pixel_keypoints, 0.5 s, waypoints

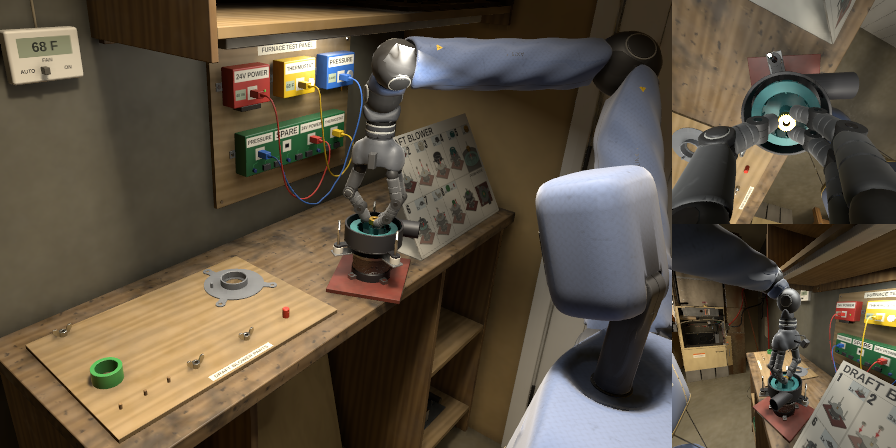R 81 -18 1233, -4 91 42, 94 18 -29, 12, tips 0 -18 176, 15 17 177, -15 16 178. Base. Camera 654, 4 -91 -42

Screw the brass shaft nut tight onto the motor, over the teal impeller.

R541407501535483504538488498t500510496i500491497m500494498 B500500500
